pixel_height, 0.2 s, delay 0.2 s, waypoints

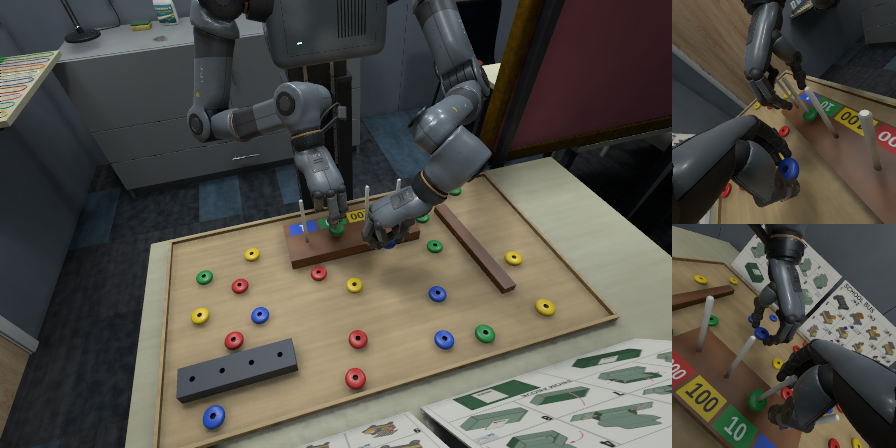R -33 510 531, -1 100 1, 39 1 -92, 34, tips 16 20 124, 26 70 125, 6 70 124, -14 43 56. L 81 534 467, 1 100 0, 99 -1 12, 29, tips 17 -23 124, 25 -68 125, 6 -67 125, -14 -43 56. Base. Camera 631, -3 72 69, 100 4 0

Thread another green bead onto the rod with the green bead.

R288204160500523500514t501494500i501508499m500508500r500499507 L367212158500471501485t501486497i499507498m500507498r500500500 B500500500
